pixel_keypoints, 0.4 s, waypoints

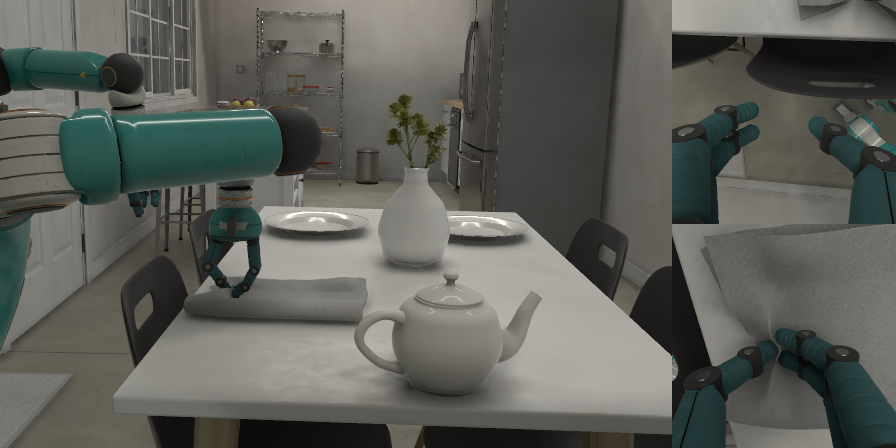R -174 112 1324, -2 98 19, 100 2 -2, 0, tips 0 -15 144, 12 0 146, -12 1 145. L -353 -38 1392, 8 95 29, -5 29 -95, 45, tips 0 31 146, 12 -31 147, -12 -31 147. Camera 1140, 2 -98 -19

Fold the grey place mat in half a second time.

R416451493411553493423553493t500510496i500492496m500492496 L298371500303476498314461502t500500500i500500500m500500500
